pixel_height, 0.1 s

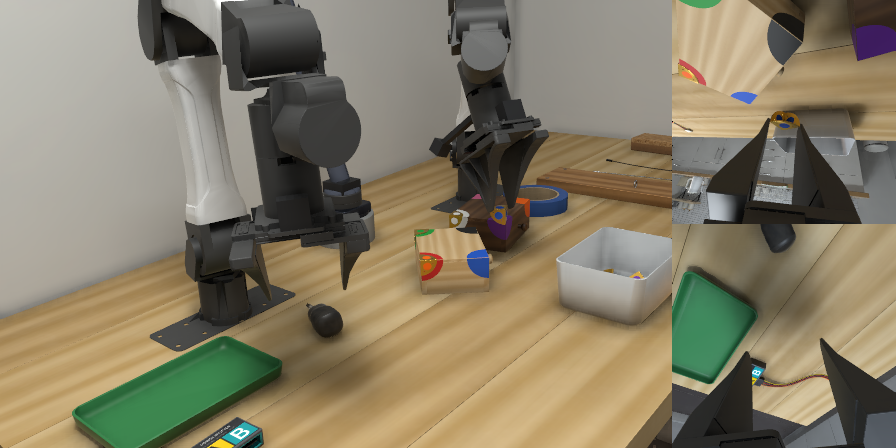R -51 293 662, 6 100 -6, 100 -5 8, 75. L 206 303 921, 17 86 -48, 93 2 36, 30. Camera 407, -2 33 94, 100 7 0

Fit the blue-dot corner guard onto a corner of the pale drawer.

R305283114500500500500 L493214102500483501499
